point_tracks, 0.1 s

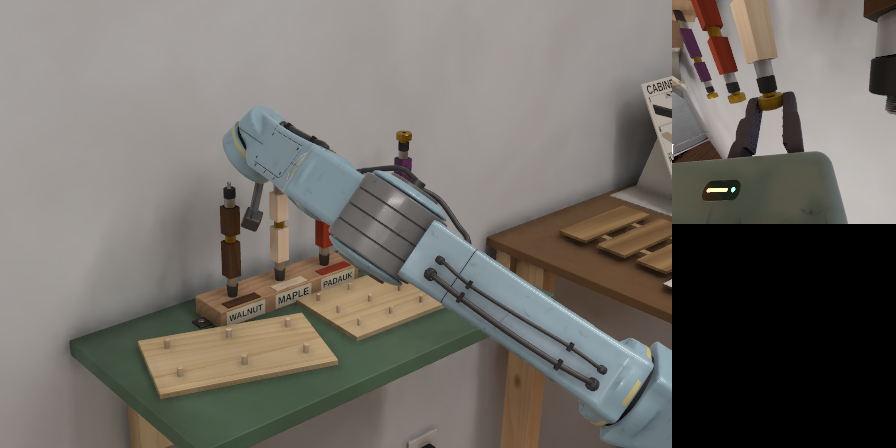R -99 -87 1490, -1 9 100, -100 0 -1, 25. Base. Camera 1598, 1 -92 -39
0: (264.0, 152.2, 1.371)
1: (284.0, 165.0, 1.490)
2: (254.1, 164.9, 1.490)
base: (0.000, 0.000, 0.000)

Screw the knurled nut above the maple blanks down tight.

0: (264.0, 152.2, 1.371)
1: (289.2, 165.0, 1.491)
2: (248.9, 164.8, 1.490)
